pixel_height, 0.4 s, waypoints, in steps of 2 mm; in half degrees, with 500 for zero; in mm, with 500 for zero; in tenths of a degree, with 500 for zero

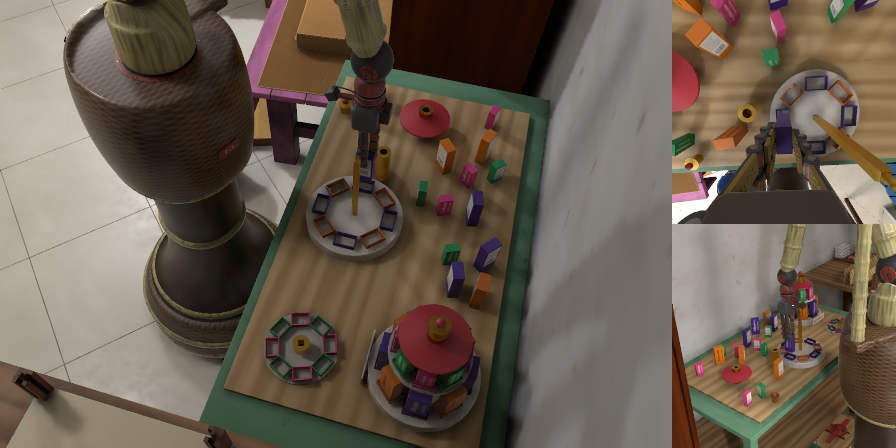R 68 1062 877, 0 100 -1, -28 -1 -96, 23. Base. Camera 1986, 0 84 54, 100 0 0

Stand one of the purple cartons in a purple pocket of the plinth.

R365154462501500500499
